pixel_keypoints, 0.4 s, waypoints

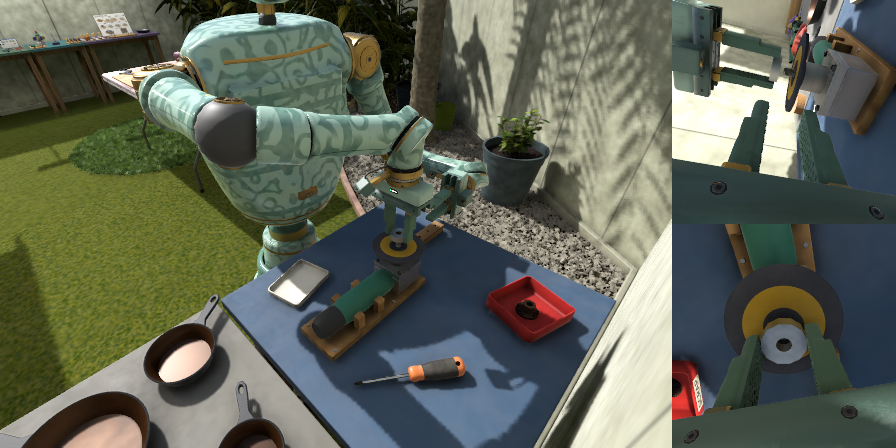R 129 16 713, 5 81 58, -68 -40 61, 35. L 225 -31 808, -67 46 -58, 5 81 59, 26. Base. Camera 585, -5 -81 -58

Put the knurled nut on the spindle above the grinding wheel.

R565433500565513515557507485 L626433513602476514604450514 B500500500
